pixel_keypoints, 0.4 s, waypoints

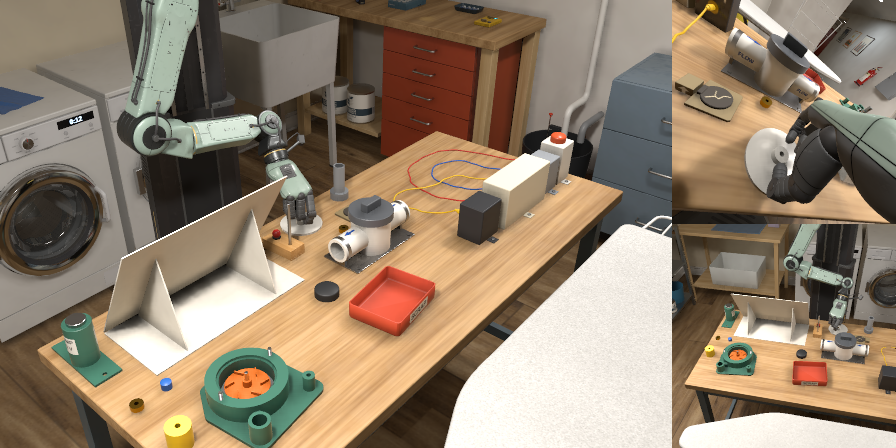R -96 -11 1824, 4 87 49, 52 40 -75, 24, tips 22 26 129, 22 86 130, 8 53 89, -13 48 79. Base. Camera 1819, -1 -85 -53

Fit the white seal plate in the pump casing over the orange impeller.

R460438503460495501467502505t500505499i501494500m500500500r500500500 B500500500
